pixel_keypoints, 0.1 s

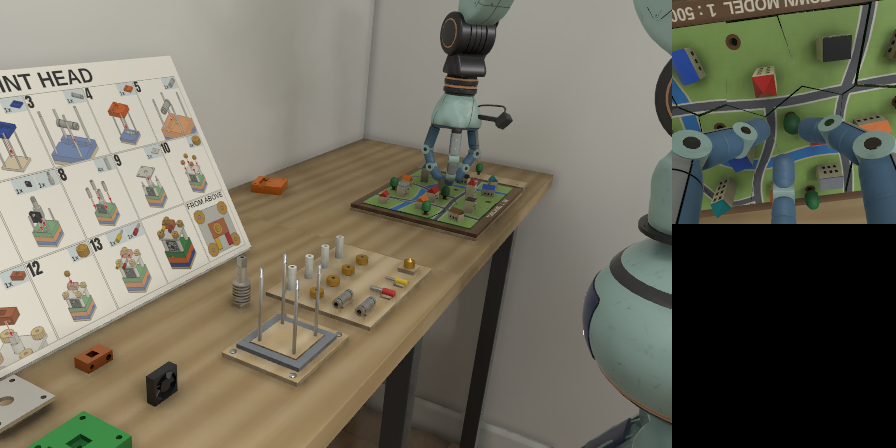R 210 -92 1160, -8 95 31, -91 6 -41, 26, tips 0 -21 147, 19 11 147, -18 10 147. Base. Camera 380, 7 -93 -36

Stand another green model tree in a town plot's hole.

R627312524630406523608407526t500499500i500500500m500500500
